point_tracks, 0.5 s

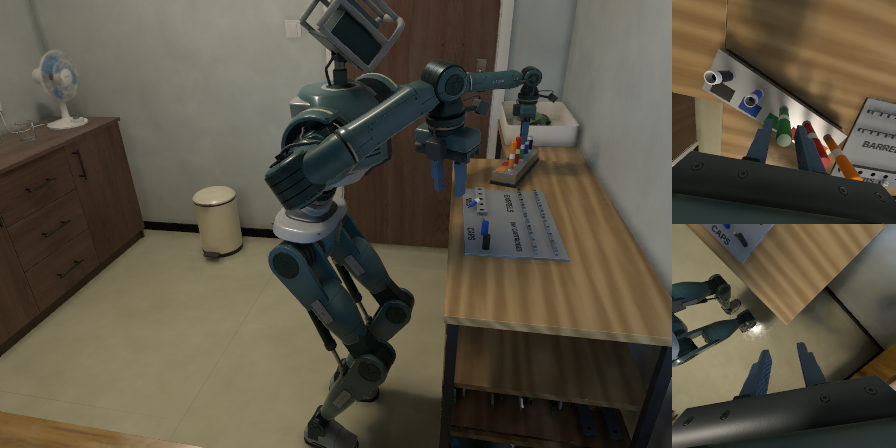R 218 -71 940, 18 82 55, 70 29 -65, 36. L 668 -311 1745, 6 89 45, -23 45 -86, 31. Base. Camera 1486, -5 -89 -45
0: (445.5, 127.9, 0.874)
1: (436.4, 182.3, 0.959)
2: (461.4, 189.3, 0.922)
10: (526.6, 101.9, 1.691)
11: (523.3, 137.8, 1.723)
12: (521.8, 133.5, 1.767)
base: (0.000, 0.000, 0.000)

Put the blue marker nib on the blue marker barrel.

0: (445.5, 128.0, 0.874)
1: (436.4, 182.4, 0.959)
2: (461.4, 189.4, 0.922)
10: (526.6, 92.0, 1.666)
11: (523.1, 128.7, 1.698)
12: (521.8, 124.6, 1.742)
